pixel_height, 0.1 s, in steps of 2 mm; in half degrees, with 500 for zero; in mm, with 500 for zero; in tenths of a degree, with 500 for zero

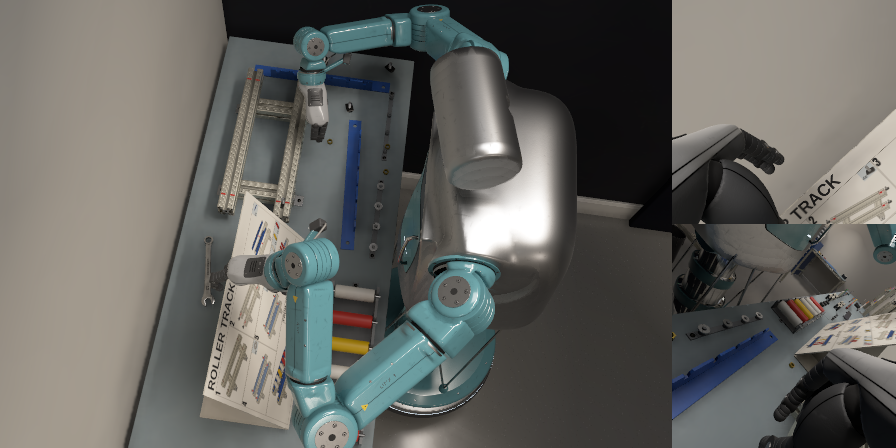R 20 1485 927, 0 100 -4, 6 -4 -100, 8, tips 15 30 124, 15 64 126, 7 43 74. L -97 1223 439, 0 100 0, 99 0 -14, 96, tips 15 12 123, 21 -106 124, 4 -106 125. Base. Camera 2365, 4 91 42, 100 -4 0

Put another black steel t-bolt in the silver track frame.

R328115433503490500499t500499500i500500500m500500500 L252285571500500500500 B500500500
